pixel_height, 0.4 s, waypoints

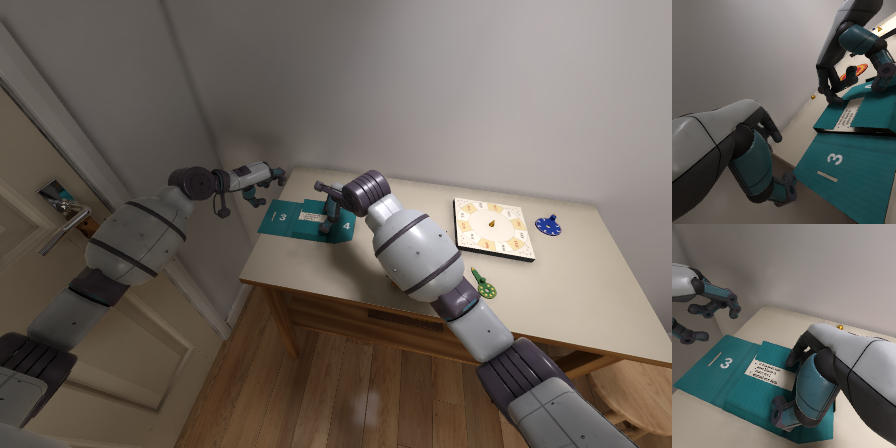R -35 613 566, -44 90 -2, 12 9 99, 38, tips 22 18 143, 22 98 145, 8 55 93. L -201 589 653, 23 90 38, -68 43 -60, 38, tips 22 -18 143, 22 -98 145, 8 -54 93. Base. Head 11 49. Camera 640, 0 75 66, 100 0 0

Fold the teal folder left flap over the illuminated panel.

R323219017497500500505t499500500i498510501m500500500 L270192044502500501501t500500500i500500499m500500500 B500500500
